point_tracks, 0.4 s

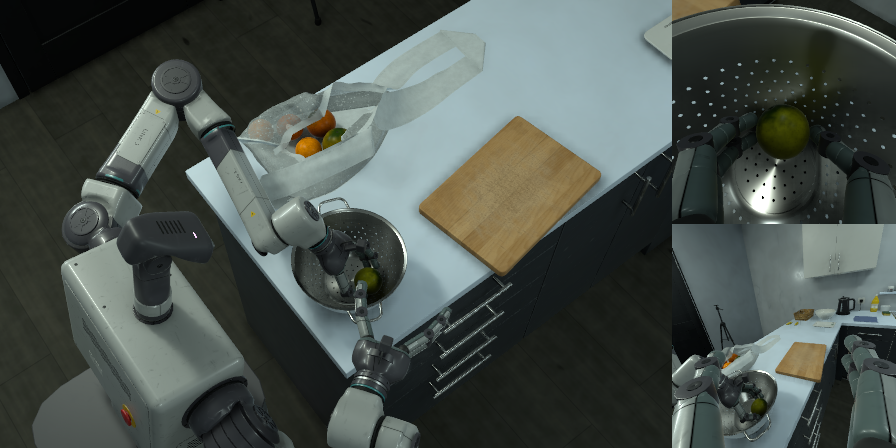R 112 134 1485, 36 -77 53, 93 32 -16, 126, tips 0 -75 146, 12 74 147, -12 74 147. L 63 117 1863, 59 53 61, -25 84 -48, 56, tips 0 36 146, 12 -37 147, -12 -36 147. Camera 1722, -4 -51 -86
0: (377.8, 363.7, 1.422)
1: (360.9, 288.2, 1.497)
2: (442.9, 317.5, 1.473)
3: (0.000, -0.075, 0.146)
4: (0.012, 0.074, 0.147)
5: (-0.012, 0.074, 0.147)
10: (331.3, 249.2, 1.789)
11: (360.4, 293.9, 1.845)
12: (368.9, 262.8, 1.881)
13: (0.000, 0.036, 0.146)
14: (0.012, -0.037, 0.147)
15: (-0.012, -0.036, 0.147)

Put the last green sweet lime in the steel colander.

0: (377.9, 363.6, 1.422)
1: (360.9, 288.1, 1.497)
2: (443.0, 317.4, 1.473)
10: (331.3, 249.1, 1.790)
11: (359.7, 296.4, 1.842)
12: (369.6, 260.4, 1.884)
13: (0.000, 0.043, 0.146)
14: (0.012, -0.041, 0.147)
15: (-0.012, -0.042, 0.147)
